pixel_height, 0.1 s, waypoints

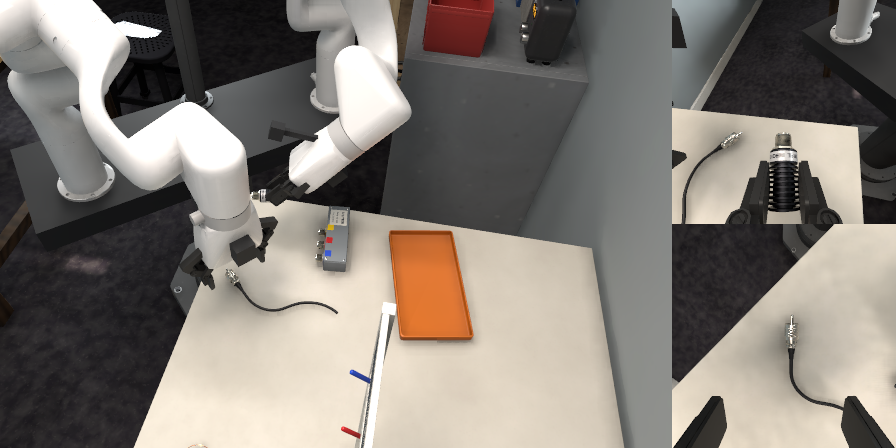R -145 753 526, -3 100 4, 80 0 59, 89. L -77 733 689, -73 67 -14, -3 18 98, 24. Camera 856, 3 77 64, 100 -4 0

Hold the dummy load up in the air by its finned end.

R237266088500500500500 L286160180474510503476
